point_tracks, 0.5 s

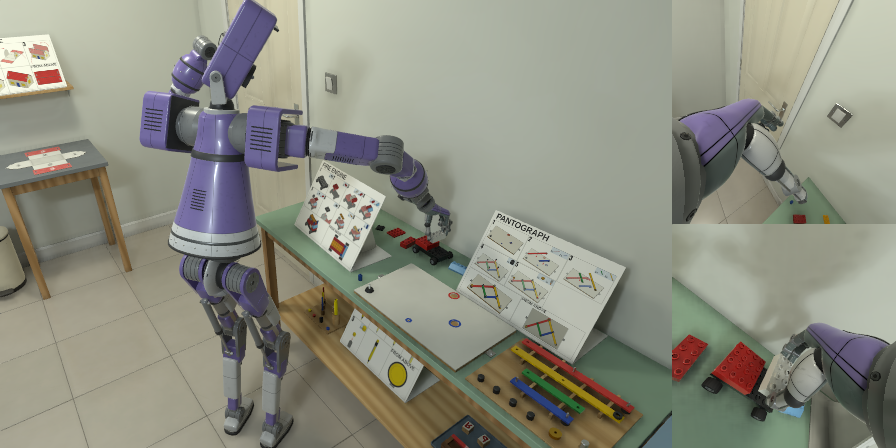R 374 38 1765, 11 93 34, 84 -27 47, 58, tips 16 8 125, 24 81 125, 7 81 125, -10 43 56. L -339 -595 1903, 76 50 42, 21 42 -88, 96, tips 15 12 123, 21 -106 124, 4 -106 125, -13 -107 122. Base. Camera 981, -1 -87 -48
0: (435.1, 202.3, 1.724)
1: (428.6, 236.2, 1.746)
2: (444.2, 230.3, 1.783)
3: (0.016, 0.008, 0.125)
4: (0.024, 0.081, 0.125)
5: (0.007, 0.081, 0.125)
6: (-0.010, 0.043, 0.056)
10: (223.9, 53.7, 1.853)
11: (250.4, 75.6, 1.851)
12: (249.0, 71.3, 1.954)
13: (0.015, 0.012, 0.123)
14: (0.021, -0.106, 0.124)
15: (0.004, -0.106, 0.125)
16: (-0.013, -0.107, 0.122)
base: (0.000, 0.000, 0.000)

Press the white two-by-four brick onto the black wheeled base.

0: (435.2, 206.7, 1.730)
1: (430.6, 240.0, 1.754)
2: (443.4, 235.2, 1.783)
3: (0.018, 0.037, 0.120)
4: (0.023, 0.067, 0.123)
5: (0.006, 0.068, 0.122)
